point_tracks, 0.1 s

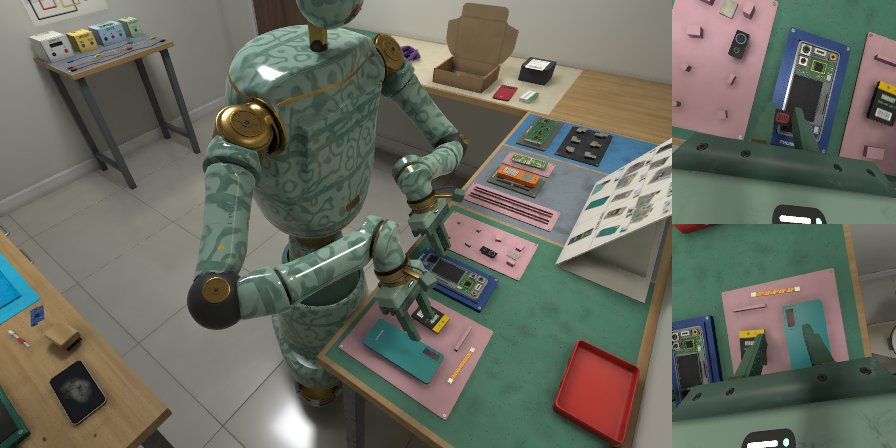R 169 199 772, 44 82 36, -58 57 -58, 50. L 266 59 965, 44 82 36, -58 57 -58, 24. Base. Camera 752, -4 -74 -67
0: (396.6, 276.2, 0.729)
1: (427.8, 310.5, 0.792)
2: (411.7, 335.8, 0.752)
10: (424.4, 206.3, 0.922)
11: (438.1, 252.0, 0.953)
12: (445.5, 241.3, 0.978)
base: (0.000, 0.000, 0.000)

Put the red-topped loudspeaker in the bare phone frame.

0: (396.6, 276.1, 0.729)
1: (427.8, 310.3, 0.793)
2: (411.7, 335.7, 0.752)
10: (417.9, 209.7, 0.924)
11: (431.2, 255.3, 0.954)
12: (438.9, 245.5, 0.977)
